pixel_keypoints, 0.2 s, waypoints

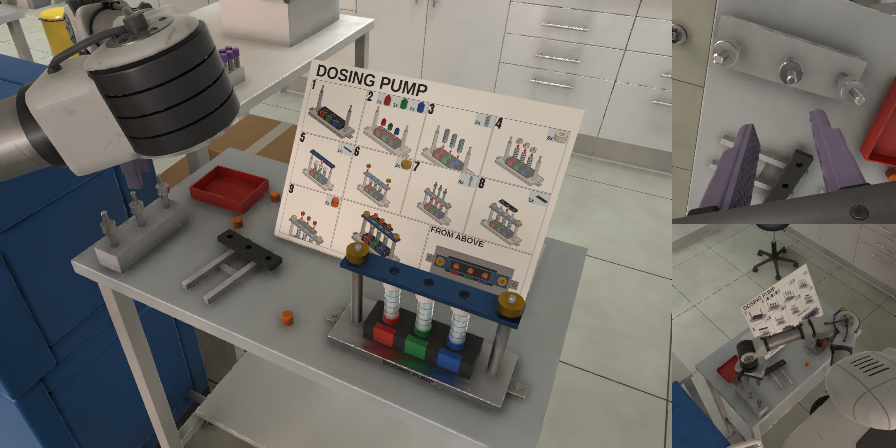R -304 -80 822, 2 80 60, -2 -60 80, 38. Base. Camera 579, -1 -79 -61

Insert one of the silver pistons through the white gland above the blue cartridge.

R272309513287432513298403512
